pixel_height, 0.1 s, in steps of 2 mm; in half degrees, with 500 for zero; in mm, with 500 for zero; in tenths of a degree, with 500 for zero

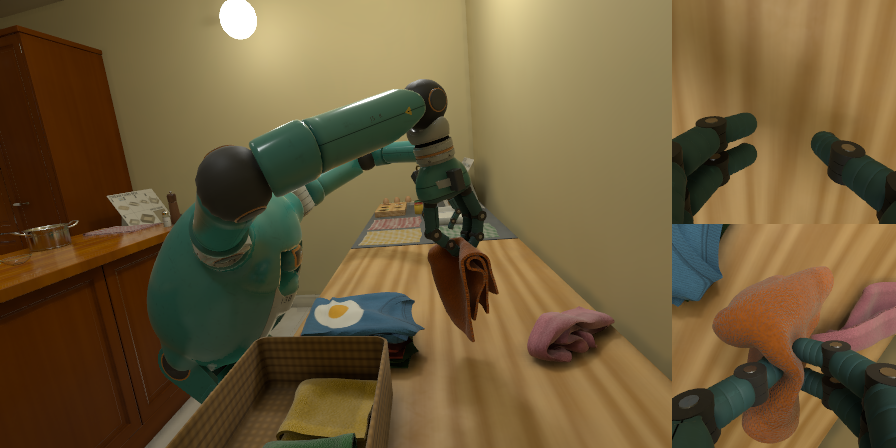R 183 171 583, 19 98 7, 92 -21 33, 5, tips 0 -8 145, 12 13 146, -12 14 147. L 305 257 1126, -1 100 0, 97 1 -23, 36, tips 0 27 145, 12 -26 147, -12 -26 147. Base. Camera 1156, -2 18 98, 99 12 0

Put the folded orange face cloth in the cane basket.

R460254493499514499495t500515493i500488495m500487495 L441224450500500500499t500500500i500500500m500499500 B500500500
